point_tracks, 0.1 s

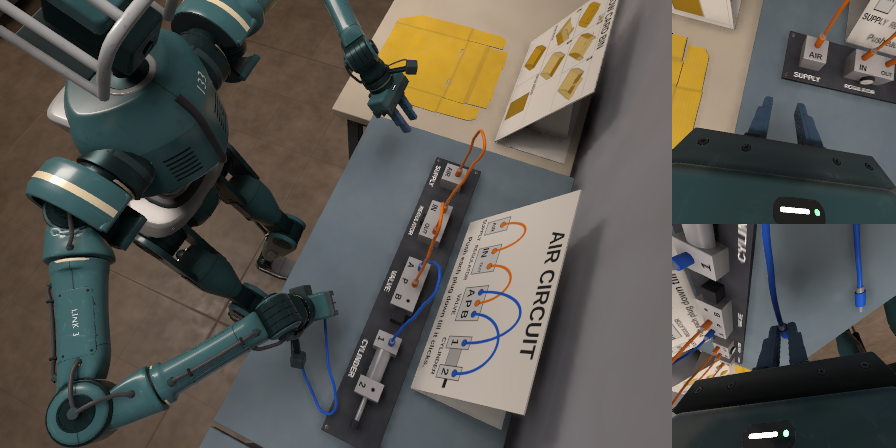R -27 171 907, 33 10 94, -91 29 29, 12. L 179 -253 1076, 59 56 57, -42 83 -37, 32. Base. Camera 1836, -5 -44 -90
0: (298.8, 310.4, 0.794)
1: (329.2, 303.4, 0.902)
2: (315.3, 307.1, 0.911)
10: (381.7, 84.3, 1.007)
11: (403.8, 128.4, 1.066)
12: (411.4, 113.0, 1.085)
base: (0.000, 0.000, 0.000)

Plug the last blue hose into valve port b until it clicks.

0: (304.0, 292.6, 0.797)
1: (336.8, 295.3, 0.899)
2: (328.6, 299.3, 0.905)
10: (381.8, 84.3, 1.007)
11: (403.8, 128.4, 1.066)
12: (411.4, 113.0, 1.085)
